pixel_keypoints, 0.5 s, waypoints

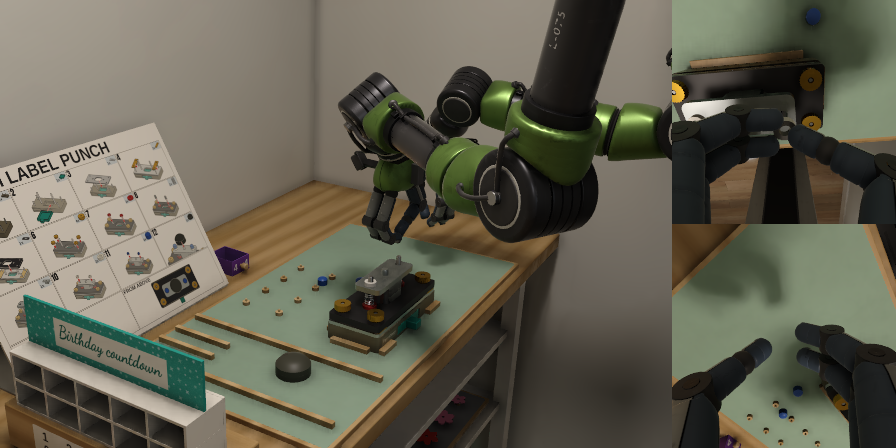R 167 -18 1453, -2 93 37, 48 33 -81, 19, tips 0 -19 145, 12 18 146, -12 17 146. L 92 24 1299, -3 93 38, 67 -26 70, 4, tips 0 12 128, 12 -9 130, -12 -10 130. Base. Camera 630, 2 -93 -37

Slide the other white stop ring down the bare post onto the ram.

R598385500586477502601490499t500500500i500500500m500500500 L567417496567523495560528497t500496498i500503498m500502498 B500500500
